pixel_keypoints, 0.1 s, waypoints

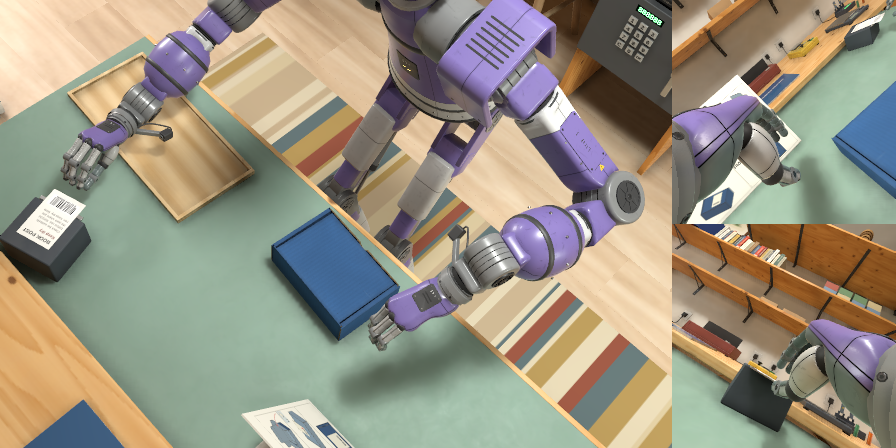R -499 -82 1554, -45 89 -1, -15 -8 -98, 20, tips 15 30 124, 21 64 125, 4 65 125, -13 65 122. L 98 177 1361, -26 55 79, 87 -22 44, 51, tips 15 -14 125, 21 -80 125, 4 -80 125, -13 -81 121. Base. Camera 2167, 7 -49 -87

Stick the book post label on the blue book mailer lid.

R264382492240465491232462495t500500500i500500500 L579603500574643501537661499t500500500i500500500r500500500 B500500500
